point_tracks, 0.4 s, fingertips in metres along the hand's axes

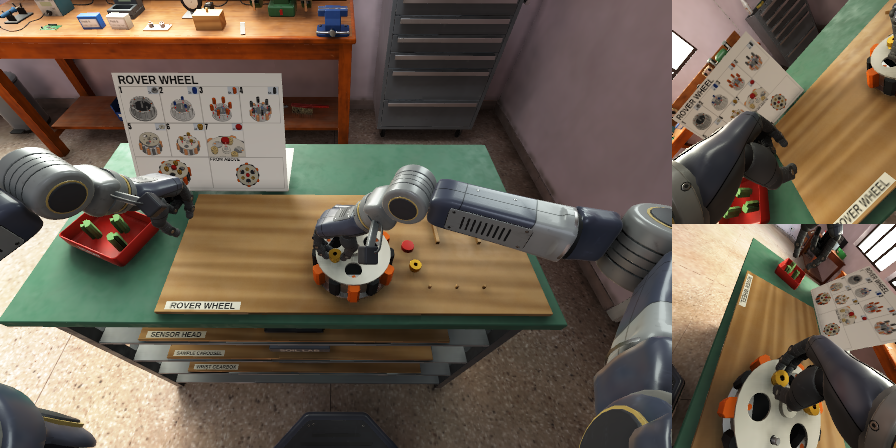R -2 61 635, 0 62 79, -93 -30 24, 18, tips 14 30 124, 24 63 125, 6 62 125, -10 40 59, -21 40 53. L -296 -4 591, 0 61 79, -26 76 -59, 17, tips 15 -25 124, 15 -69 126, 6 -43 74, -10 -40 66, -21 -39 59. Base. Head 0 52. Camera 637, 0 -61 -79
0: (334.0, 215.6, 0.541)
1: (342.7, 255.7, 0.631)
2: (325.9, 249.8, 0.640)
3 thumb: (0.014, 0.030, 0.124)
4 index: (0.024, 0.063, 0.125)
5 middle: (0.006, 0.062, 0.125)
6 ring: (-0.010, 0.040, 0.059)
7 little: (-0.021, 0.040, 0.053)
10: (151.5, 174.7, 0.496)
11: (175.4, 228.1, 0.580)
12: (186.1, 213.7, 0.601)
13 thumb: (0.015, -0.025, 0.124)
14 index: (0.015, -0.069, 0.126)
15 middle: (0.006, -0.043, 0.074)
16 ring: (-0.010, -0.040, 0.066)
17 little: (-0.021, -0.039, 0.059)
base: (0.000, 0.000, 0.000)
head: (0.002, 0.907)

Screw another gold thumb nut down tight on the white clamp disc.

0: (334.3, 215.9, 0.540)
1: (337.0, 256.9, 0.629)
2: (331.5, 248.8, 0.641)
3 thumb: (0.018, 0.051, 0.117)
4 index: (0.022, 0.051, 0.121)
5 middle: (0.005, 0.051, 0.120)
6 ring: (-0.010, 0.041, 0.056)
7 little: (-0.021, 0.041, 0.052)
10: (151.6, 174.7, 0.495)
11: (175.4, 228.2, 0.580)
12: (186.2, 213.7, 0.601)
13 thumb: (0.014, -0.025, 0.124)
15 middle: (0.006, -0.043, 0.075)
16 ring: (-0.010, -0.041, 0.066)
17 little: (-0.021, -0.039, 0.060)
head: (0.003, 0.907)
